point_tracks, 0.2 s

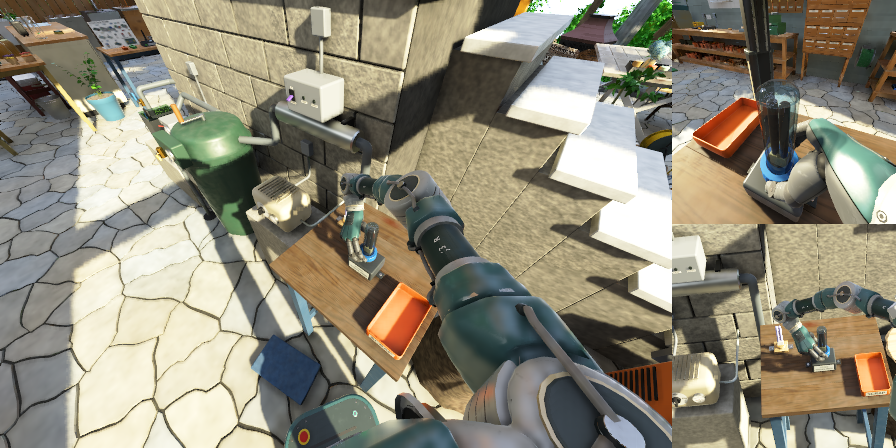R 100 89 728, 47 80 38, -56 60 -56, 50, tips 17 15 125, 24 79 126, 6 79 125, -10 43 56, -22 42 51. Base. Camera 688, 0 -66 -75
0: (349.4, 220.8, 0.682)
1: (370.9, 243.3, 0.748)
2: (360.5, 257.7, 0.708)
3: (0.017, 0.015, 0.125)
4: (0.024, 0.079, 0.126)
5: (0.006, 0.079, 0.125)
6: (-0.010, 0.043, 0.056)
7: (-0.022, 0.042, 0.051)
base: (0.000, 0.000, 0.000)

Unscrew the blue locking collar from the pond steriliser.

0: (346.2, 226.2, 0.669)
1: (367.2, 243.7, 0.747)
2: (364.4, 257.2, 0.711)
3: (0.017, 0.050, 0.115)
4: (0.022, 0.058, 0.121)
5: (0.005, 0.060, 0.119)
6: (-0.011, 0.042, 0.056)
